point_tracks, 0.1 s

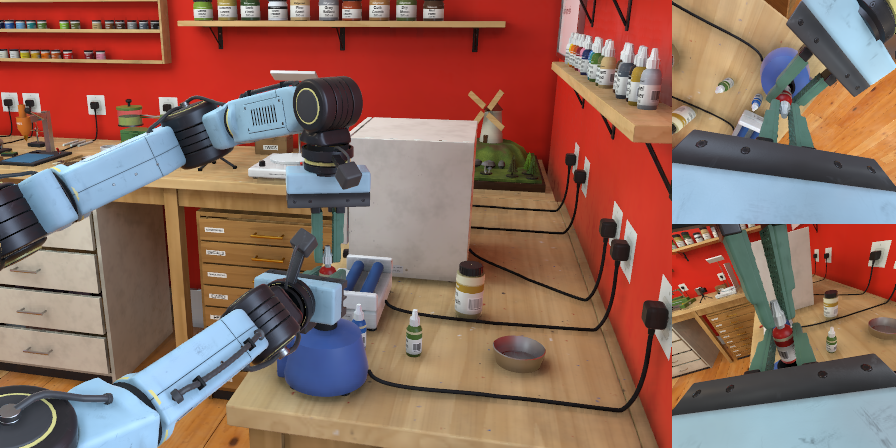R -11 75 928, 36 -19 91, 93 11 -35, 24. L -12 40 915, -1 95 32, -99 2 -10, 14. Camera 1376, 0 -95 -30
0: (291.9, 300.3, 0.819)
1: (313.5, 273.4, 0.936)
2: (341.8, 277.5, 0.921)
10: (326.6, 168.5, 0.877)
11: (314.3, 252.0, 0.914)
12: (338.3, 251.3, 0.917)

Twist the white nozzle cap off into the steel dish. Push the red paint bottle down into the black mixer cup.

0: (292.1, 300.3, 0.819)
1: (321.2, 274.7, 0.932)
2: (334.1, 276.6, 0.925)
10: (327.4, 156.7, 0.872)
11: (320.0, 241.1, 0.909)
12: (334.2, 240.7, 0.911)
